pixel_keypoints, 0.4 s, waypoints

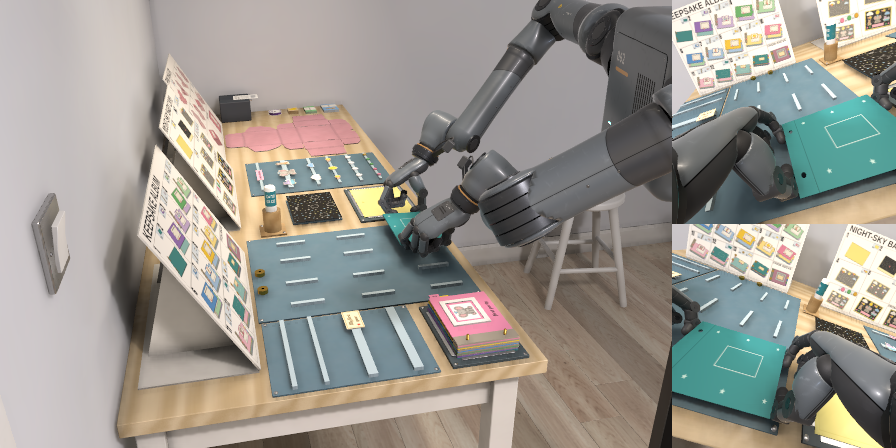R 158 -20 1519, 8 99 11, -100 9 -2, 16, tips 17 24 107, 26 70 109, 6 44 74, -13 40 66. L 188 52 1370, -3 72 69, 94 -21 26, 18, tips 17 -23 108, 26 -70 110, 6 -44 75, -13 -41 67. Base. Camera 649, -3 -91 -42

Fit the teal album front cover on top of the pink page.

R566407467577485464564487464t500500501i500499500m500500499r500500500 L600474459599533463586539465t500499500i500500500m500500500r500500500 B500500500
